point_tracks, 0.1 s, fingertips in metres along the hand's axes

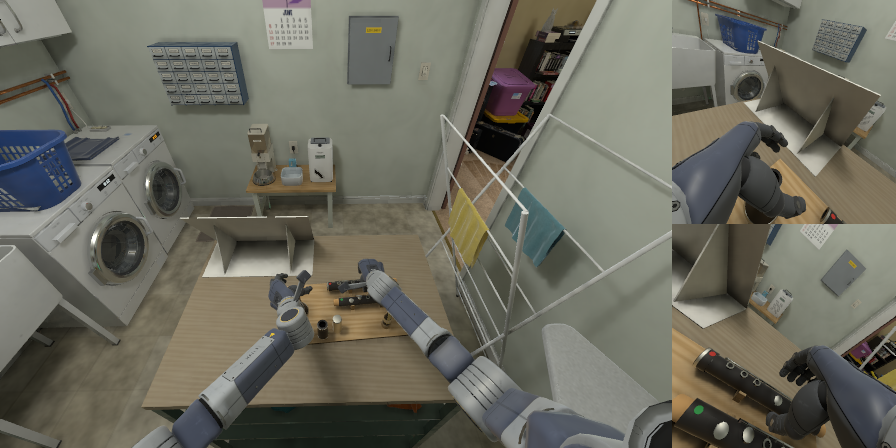R 95 192 922, -3 56 83, -8 -83 56, 52, tips 15 13 124, 21 80 126, 4 81 125, -12 82 122, -28 84 110. L -121 182 810, 32 1 95, 91 28 -31, 73, tips 15 -3 125, 24 -91 126, 6 -91 125, -10 -40 66, -21 -39 60. Base. Head -5 42. Camera 835, 0 -74 -67
0: (366.9, 263.7, 0.822)
1: (363.8, 288.8, 0.902)
2: (361.0, 269.0, 0.942)
3 thumb: (0.015, 0.013, 0.124)
4 index: (0.021, 0.080, 0.126)
5 middle: (0.004, 0.081, 0.125)
6 ring: (-0.012, 0.082, 0.122)
7 little: (-0.028, 0.084, 0.110)
10: (273.9, 292.1, 0.697)
11: (308.6, 288.2, 0.796)
12: (282.2, 277.6, 0.825)
13 thumb: (0.015, -0.003, 0.125)
14 index: (0.024, -0.091, 0.126)
15 middle: (0.006, -0.091, 0.125)
16 ring: (-0.010, -0.040, 0.066)
17 little: (-0.021, -0.039, 0.060)
base: (0.000, 0.000, 0.000)
head: (-0.087, 0.732)

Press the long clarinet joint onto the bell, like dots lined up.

0: (366.9, 263.7, 0.822)
1: (363.9, 288.9, 0.902)
2: (361.0, 269.0, 0.942)
10: (269.2, 297.5, 0.686)
11: (305.0, 292.9, 0.785)
12: (278.3, 281.9, 0.814)
14 index: (0.024, -0.091, 0.125)
